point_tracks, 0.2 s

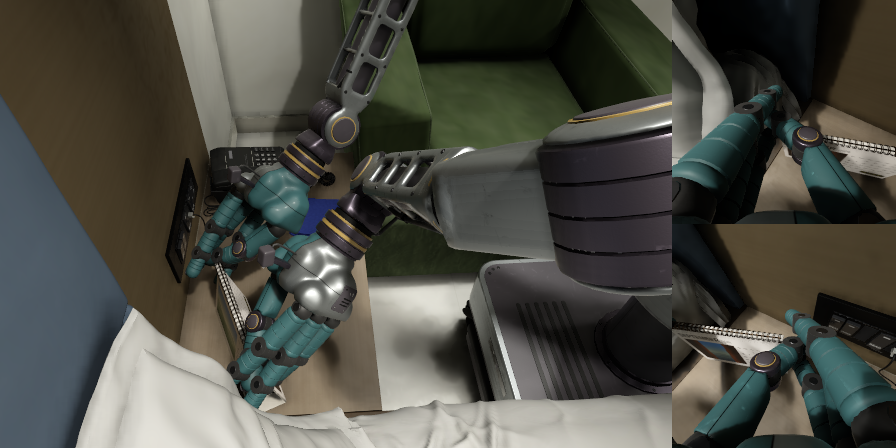R -220 86 930, -62 77 10, -57 -54 61, 0, tips 0 38 222, 37 14 249, 0 56 252, -37 16 249. L -139 218 757, -60 80 7, -60 -50 63, 0, tips 0 -27 229, 37 -14 249, 0 -50 253, -37 -16 249. Camera 893, -1 -65 -76
0: (257.1, 219.5, 0.917)
1: (220.8, 271.9, 0.924)
2: (216.3, 265.5, 0.936)
3: (0.000, 0.038, 0.222)
4: (0.037, 0.014, 0.249)
5: (0.000, 0.056, 0.252)
6: (-0.037, 0.016, 0.249)
10: (291.0, 303.2, 0.749)
11: (241.8, 360.2, 0.763)
12: (248.0, 369.0, 0.750)
13: (0.000, -0.027, 0.229)
14: (0.037, -0.014, 0.249)
15: (0.000, -0.050, 0.253)
16: (-0.037, -0.016, 0.249)

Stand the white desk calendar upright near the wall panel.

0: (256.9, 219.5, 0.917)
1: (220.7, 271.9, 0.924)
2: (216.2, 265.5, 0.936)
3: (0.000, 0.054, 0.208)
4: (0.037, 0.015, 0.249)
5: (0.000, 0.030, 0.250)
6: (-0.037, 0.015, 0.249)
10: (291.3, 303.1, 0.749)
11: (241.9, 359.9, 0.763)
12: (248.1, 368.7, 0.750)
13: (0.000, -0.056, 0.203)
15: (0.000, -0.028, 0.251)
16: (-0.037, -0.015, 0.248)
